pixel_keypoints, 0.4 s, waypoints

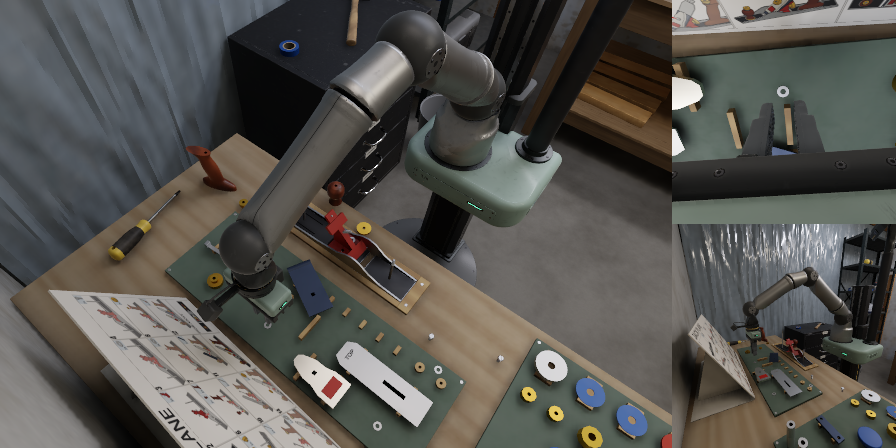R -130 160 801, -2 57 82, -78 -53 34, 19. Base. Camera 1639, 3 -57 -82

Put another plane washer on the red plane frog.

R423605554 B500500500
